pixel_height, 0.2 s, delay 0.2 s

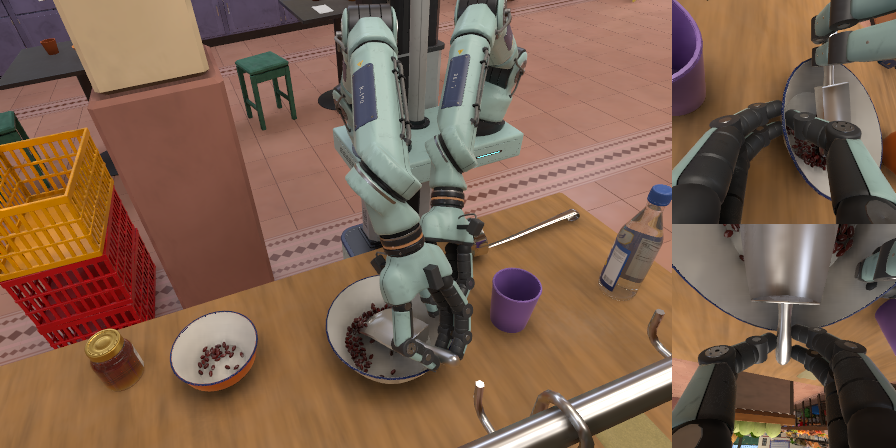R 108 586 389, 26 89 -37, 79 2 61, 14, tips 0 -19 176, 15 16 177, -15 19 178. L 132 627 509, -16 70 -69, -81 -50 -32, 0, tips 0 11 176, 15 -8 177, -15 -9 177. Camera 683, -5 64 77, 100 9 0

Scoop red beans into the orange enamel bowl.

R439349097500500500502t500499500i500501500m500501500 L438305055500500500501t500472483i500521489m500521490
